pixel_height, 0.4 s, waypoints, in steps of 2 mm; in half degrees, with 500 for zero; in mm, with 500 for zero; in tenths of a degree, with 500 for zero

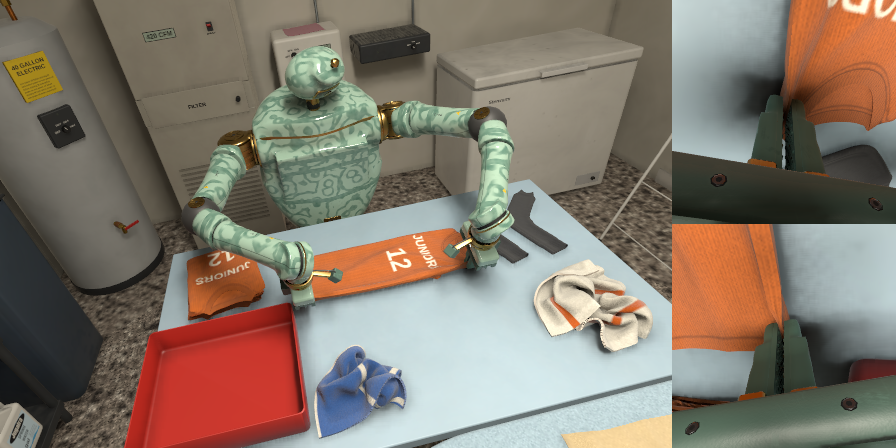R -172 757 721, -6 93 36, 17 37 -91, 3. L 252 756 796, -5 93 37, -16 -38 91, 5. Base. Camera 1584, -7 60 80, 99 12 0

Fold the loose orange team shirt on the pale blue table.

R304297416500500500521 L470260416500500500519 B500500500
